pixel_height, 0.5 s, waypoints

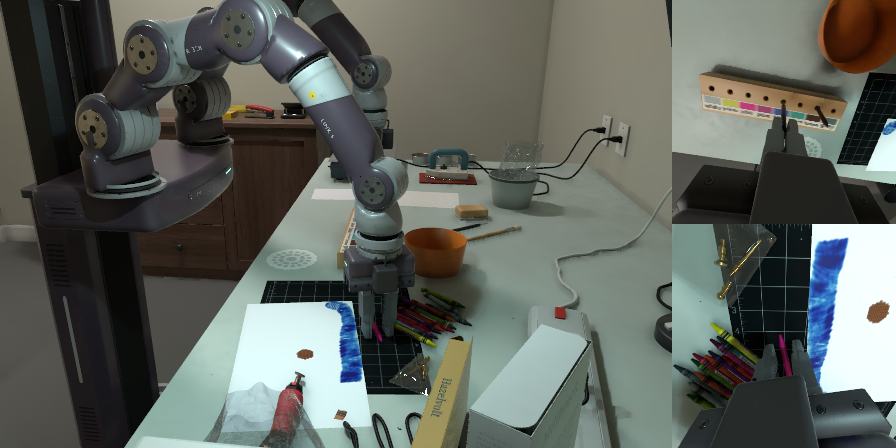R 59 424 717, 0 100 0, -98 0 -19, 22. L 66 304 1074, 0 100 0, -13 0 -99, 7. Base. Camera 442, 0 34 94, 100 1 0

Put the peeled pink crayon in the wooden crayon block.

R365278061500500500542 L368184139500500500499 B500500500
